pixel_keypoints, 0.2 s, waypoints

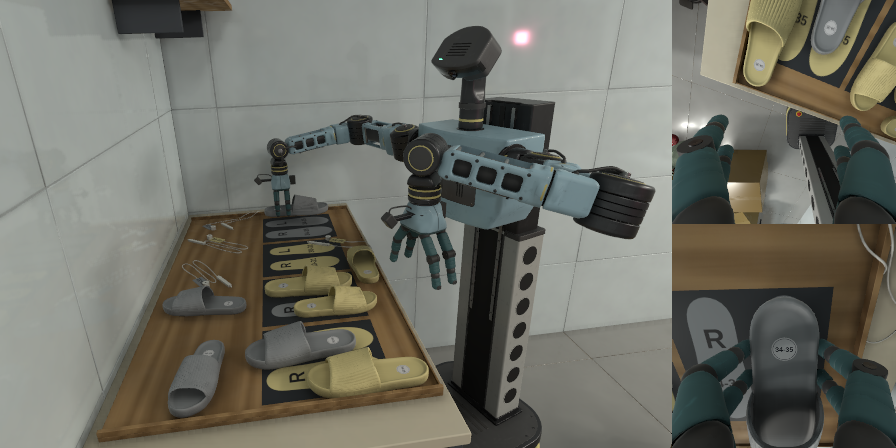R -193 -54 1617, 4 93 36, -13 -35 93, 59, tips 19 -37 131, 19 38 131, -19 41 131, -19 -40 131. L 166 82 866, 3 93 37, -48 -31 82, 112, tips 19 66 131, 19 -66 131, -19 -66 131, -19 66 131. Base. Camera 599, -3 -93 -37

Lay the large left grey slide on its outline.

R445441508448493513447483504t500514498i500480497m500478497r500521497 L586475500 B500500500
